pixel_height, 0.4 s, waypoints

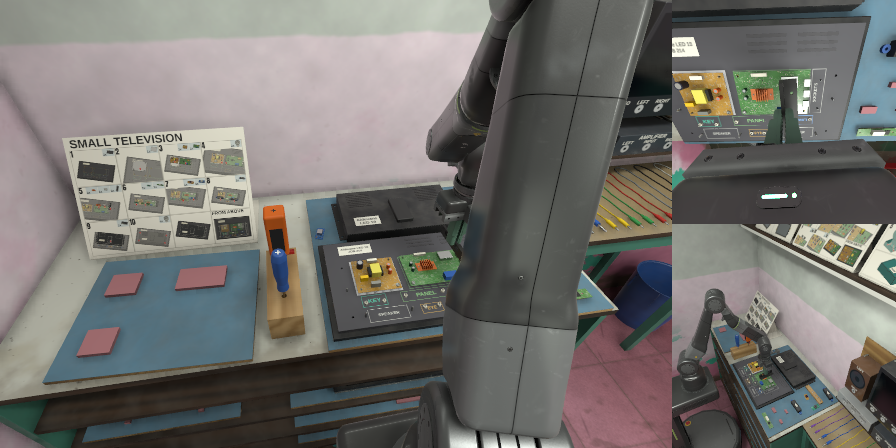R 261 505 532, -1 100 0, 98 1 22, 4. Base. Camera 637, 0 66 75, 100 0 0

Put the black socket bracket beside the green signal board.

R474245095500507499496 B500500500
